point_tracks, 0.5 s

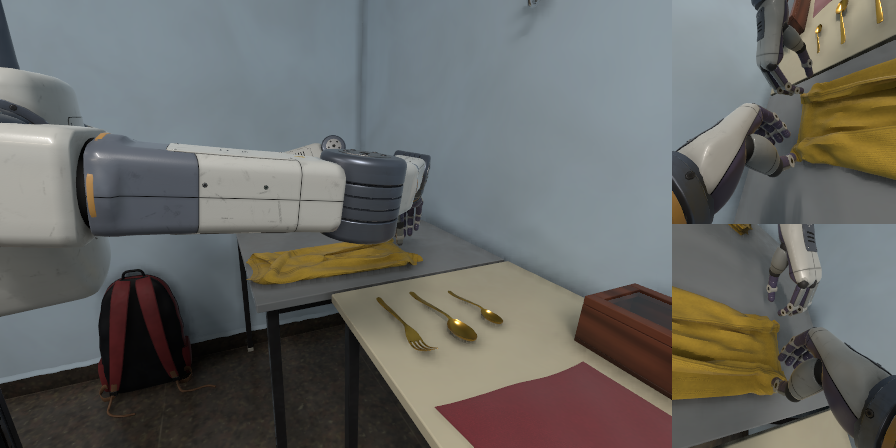R 157 30 847, 7 92 39, 12 -40 91, 28, tips 15 26 124, 21 68 125, 4 69 125, -12 69 122, -28 71 109. L 110 -22 970, 23 90 38, -80 -4 59, 25, tips 15 -27 124, 21 -67 125, 4 -67 126, -12 -67 122, -28 -70 109. Camera 1142, 0 -95 -31
0: (398.5, 188.9, 0.800)
1: (398.7, 239.2, 0.826)
2: (397.9, 230.9, 0.869)
3: (0.015, 0.026, 0.124)
4: (0.021, 0.068, 0.125)
5: (0.004, 0.069, 0.125)
6: (-0.012, 0.069, 0.122)
7: (-0.028, 0.071, 0.109)
10: (365.4, 175.3, 0.924)
11: (366.8, 215.1, 0.983)
12: (380.7, 215.6, 0.956)
13: (0.015, -0.027, 0.124)
14: (0.021, -0.067, 0.125)
15: (0.004, -0.067, 0.126)
16: (-0.012, -0.067, 0.122)
17: (-0.028, -0.070, 0.109)

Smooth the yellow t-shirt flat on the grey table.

0: (395.1, 198.5, 0.828)
1: (396.1, 247.7, 0.846)
2: (392.9, 240.4, 0.891)
10: (365.4, 175.3, 0.925)
11: (366.8, 215.1, 0.983)
12: (380.8, 215.6, 0.956)
15: (0.004, -0.068, 0.125)
16: (-0.013, -0.068, 0.122)
17: (-0.027, -0.069, 0.109)
